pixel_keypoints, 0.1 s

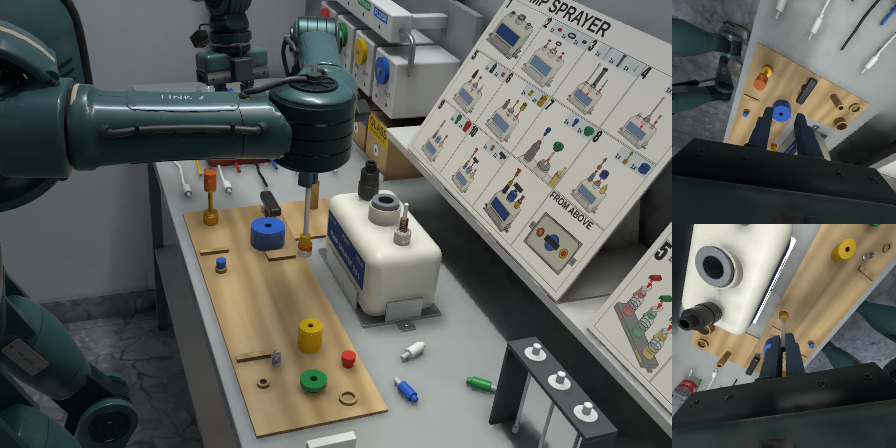R -41 -70 1119, -7 86 51, -46 42 -78, 6. L -169 -172 1270, 2 93 38, 84 -22 49, 30. Base. Camera 689, 7 -86 -50

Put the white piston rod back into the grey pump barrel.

R491259473489375473482382477 L395241500
